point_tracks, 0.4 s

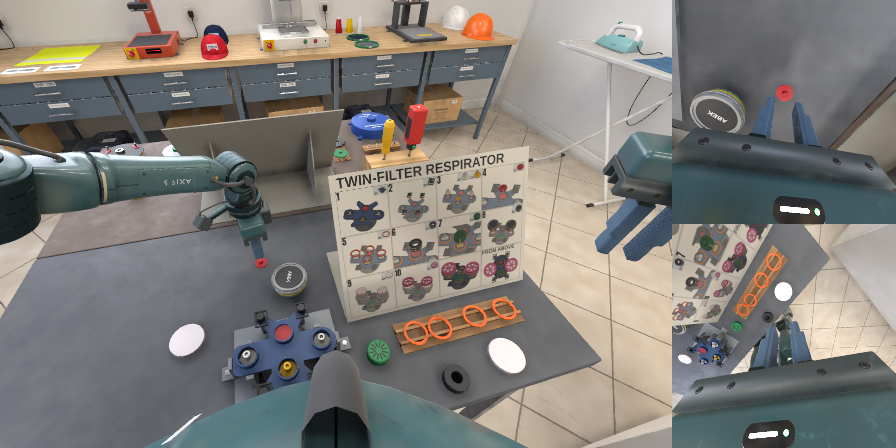R 329 24 336, 0 71 71, 92 27 -27, 18. L -181 55 668, 0 71 70, -42 -64 65, 25. Base. Head 0 45. Camera 570, 0 -71 -70
0: (717.0, 152.0, 0.251)
1: (601.3, 239.1, 0.341)
2: (640.5, 248.6, 0.331)
10: (244.8, 208.0, 0.584)
11: (253.7, 240.5, 0.683)
12: (258.4, 254.2, 0.654)
base: (0.000, 0.000, 0.000)
head: (0.000, 0.780)

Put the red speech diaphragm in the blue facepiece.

0: (716.3, 152.3, 0.251)
1: (601.0, 239.3, 0.341)
2: (640.2, 248.8, 0.331)
10: (247.5, 216.4, 0.603)
11: (255.8, 246.8, 0.702)
12: (260.5, 260.4, 0.672)
